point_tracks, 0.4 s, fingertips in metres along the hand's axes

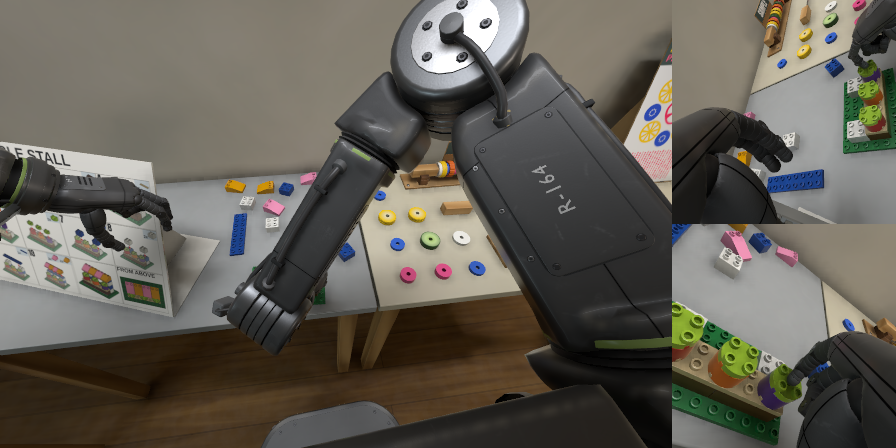R -63 129 489, 0 62 78, 21 -77 61, 42, tips 13 2 100, 12 77 100, 5 37 62, -8 34 55, -18 33 50. L -298 15 405, 0 64 77, -77 49 -41, 54, tips 12 -6 104, 20 -73 105, 6 -73 105, -8 -34 55, -18 -33 50. Base. Head -10 50. Camera 521, 0 -64 -77
0: (292.6, 259.3, 0.395)
1: (295.9, 308.8, 0.470)
2: (305.6, 277.6, 0.508)
3 thumb: (0.013, 0.002, 0.100)
4 index: (0.012, 0.077, 0.100)
5 middle: (0.005, 0.037, 0.062)
6 ring: (-0.008, 0.034, 0.055)
7 little: (-0.018, 0.033, 0.050)
10: (84.2, 170.4, 0.313)
11: (114.3, 245.3, 0.389)
12: (165.8, 220.9, 0.420)
13 thumb: (0.012, -0.006, 0.104)
14 index: (0.020, -0.073, 0.105)
15 middle: (0.006, -0.073, 0.105)
16 ring: (-0.008, -0.034, 0.055)
17 little: (-0.018, -0.033, 0.050)
base: (0.000, 0.000, 0.000)
head: (-0.175, 0.873)

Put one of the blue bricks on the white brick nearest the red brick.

0: (292.0, 252.4, 0.384)
1: (295.1, 305.6, 0.457)
2: (305.1, 274.5, 0.496)
4 index: (0.013, 0.077, 0.101)
6 ring: (-0.008, 0.034, 0.056)
10: (83.6, 170.0, 0.312)
11: (113.7, 245.2, 0.389)
12: (165.7, 220.7, 0.419)
